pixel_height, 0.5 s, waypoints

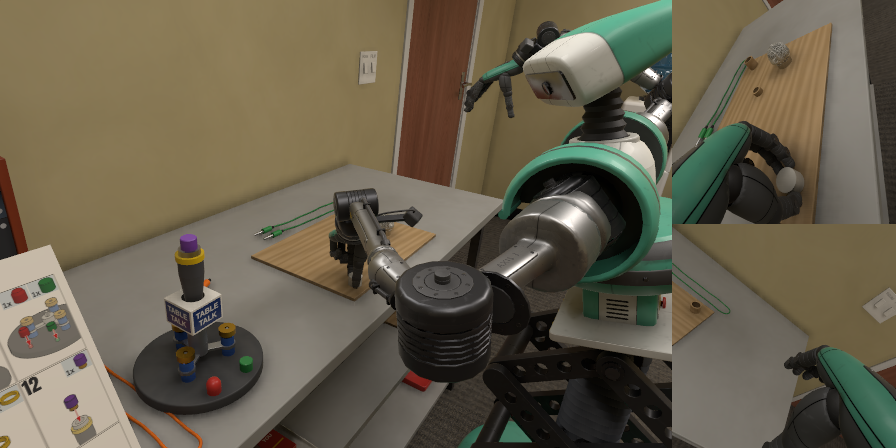R 422 195 1252, 0 100 0, -82 0 57, 96, tips 15 -12 123, 21 106 124, 4 106 125, -13 107 122, -28 104 102. L 60 468 811, 1 100 -1, 1 -1 -100, 26, tips 15 -25 124, 24 -65 125, 6 -65 125, -10 -41 66, -21 -39 59. Base. Camera 496, 2 40 92, 100 -4 0

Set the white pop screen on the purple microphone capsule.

L354274029500500500482t501490498i499505499m500504500r500500498l501500497 B500500500
